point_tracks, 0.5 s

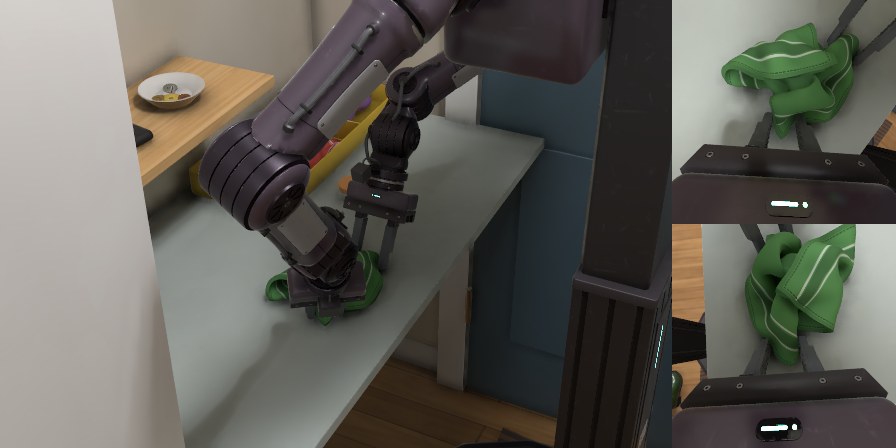R 55 56 1682, -20 97 15, -88 -24 42, 40. L -17 132 1570, -3 45 89, 99 -10 9, 34. Base. Camera 995, -3 -83 -55
0: (382.9, 186.4, 1.663)
1: (384.5, 261.4, 1.669)
2: (352.3, 252.1, 1.694)
10: (325.6, 276.8, 1.463)
11: (341.0, 306.1, 1.572)
12: (306.6, 309.8, 1.567)
base: (0.000, 0.000, 0.000)

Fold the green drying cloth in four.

0: (382.6, 186.1, 1.663)
1: (382.0, 260.5, 1.670)
2: (354.0, 252.4, 1.692)
10: (325.5, 277.6, 1.462)
11: (337.2, 306.7, 1.571)
12: (310.5, 309.7, 1.568)
